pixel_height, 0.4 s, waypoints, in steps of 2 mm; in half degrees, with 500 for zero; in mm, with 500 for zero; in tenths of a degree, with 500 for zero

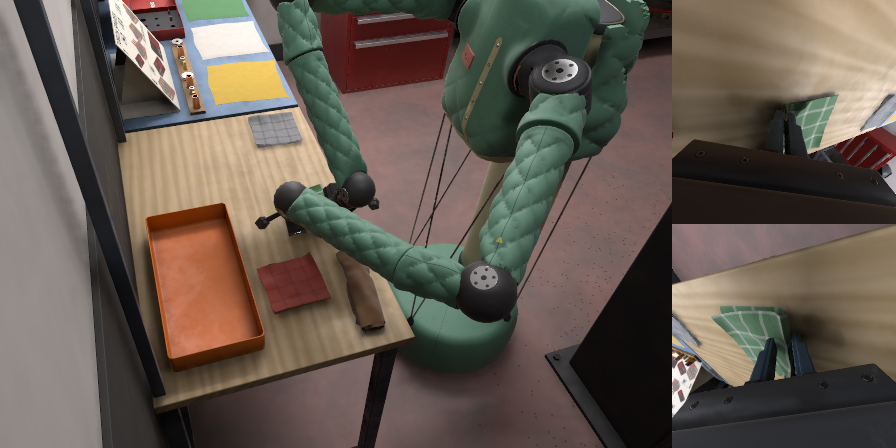R 29 1135 1125, -35 85 39, 27 49 -83, 22. L -56 1133 1101, -2 86 50, -27 -49 83, 4. Base. Camera 2011, 4 72 70, 100 -5 0

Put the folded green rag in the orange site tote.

R316217438497495509500 L292220439501503495496 B500500500
